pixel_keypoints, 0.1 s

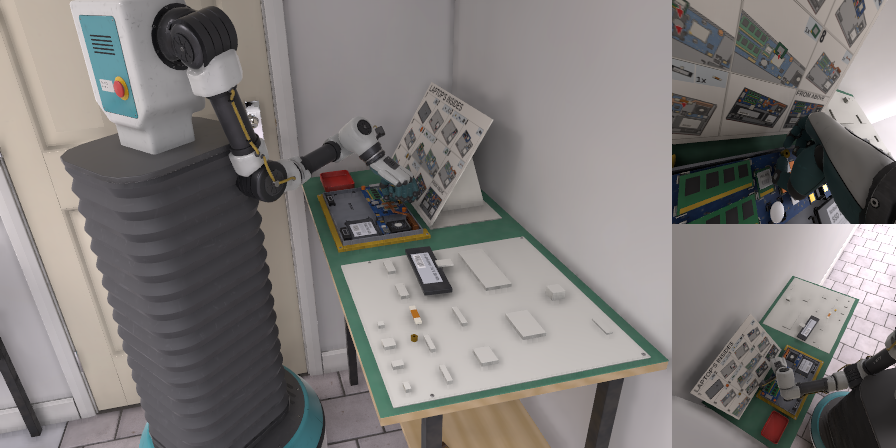R 172 -54 1436, 10 89 45, 87 13 -47, 6, tips 18 32 106, 18 63 108, 6 43 73, -10 40 65, -21 39 58. Base. Camera 642, -7 -89 -46

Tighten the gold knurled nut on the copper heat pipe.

R561406498556470496569468503t500501499i500500500m500501501r500500501l500500501 B500500500
